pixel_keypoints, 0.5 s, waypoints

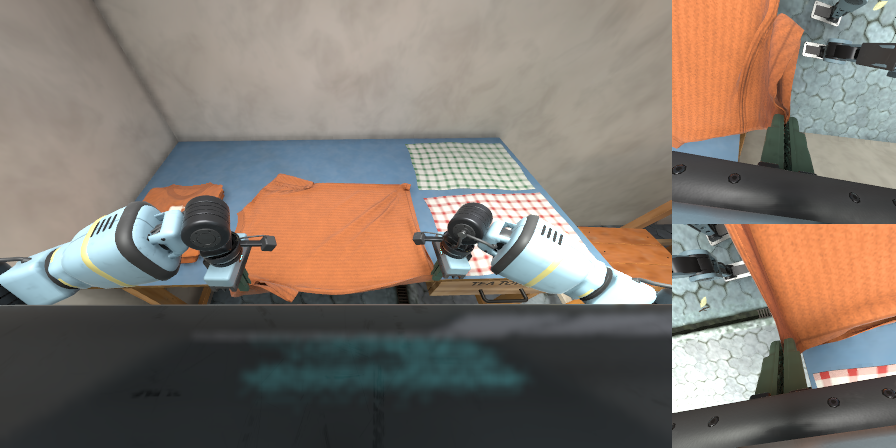R 281 142 628, -2 69 72, 3 -72 69, 3. L -214 141 525, 0 69 73, -2 73 -69, 4. Base. Head 0 52. Camera 1438, 0 -62 -78

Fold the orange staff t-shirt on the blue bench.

R614517510600568495596554506 L390483496406547491410532501 E499499
